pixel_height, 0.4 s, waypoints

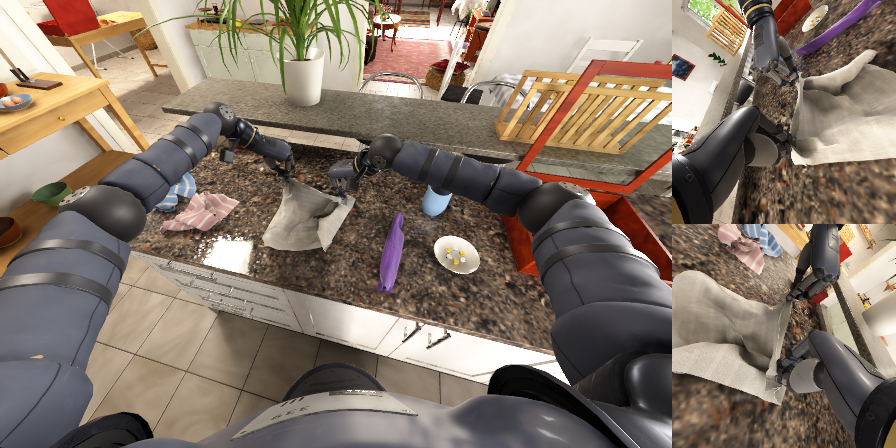R 12 473 486, -1 100 8, -82 -5 57, 0, tips 13 39 125, 25 47 125, 5 50 126, -10 43 56, -22 42 51. L -155 448 543, 7 99 15, -99 8 -7, 0, tips 16 -47 123, 27 -51 126, 5 -41 122, -10 -43 56, -22 -41 51. Base. Head -6 52. Camera 546, 0 78 62, 100 0 0

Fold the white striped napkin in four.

R342192064498492501500t503517494i497494497m501492496r500500500l500500500 L289174085503485497500t500489496i495511496m500501500r500500500l500500500 B500500500
